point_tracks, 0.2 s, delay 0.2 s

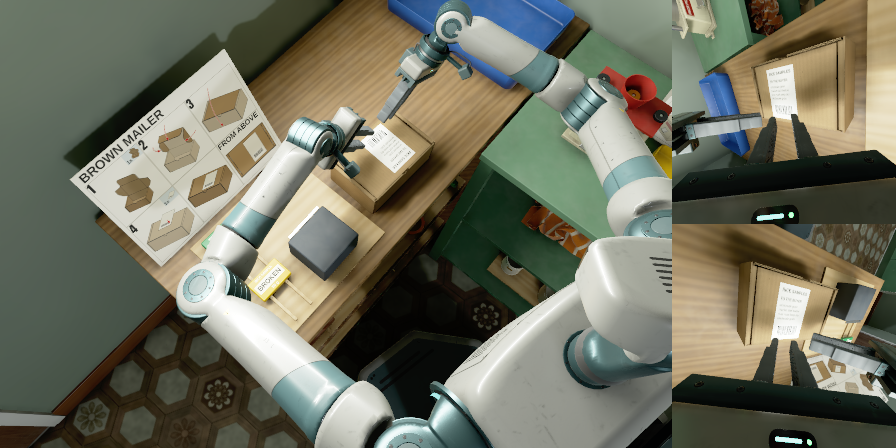R 119 -258 1265, -46 59 66, -53 41 -74, 22. L 64 -199 1242, 44 -16 88, -53 75 40, 27. Base. Camera 2069, 1 -36 -93
0: (414.1, 73.6, 1.186)
1: (389.6, 110.9, 1.280)
2: (381.4, 115.6, 1.249)
10: (340.3, 137.7, 1.136)
11: (357.1, 144.9, 1.251)
12: (368.4, 128.3, 1.232)
base: (0.000, 0.000, 0.000)

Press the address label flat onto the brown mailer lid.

0: (445.6, 45.9, 1.140)
1: (424.0, 83.7, 1.259)
2: (403.5, 94.5, 1.178)
10: (321.2, 147.4, 1.057)
11: (332.3, 167.0, 1.187)
12: (362.1, 123.2, 1.139)
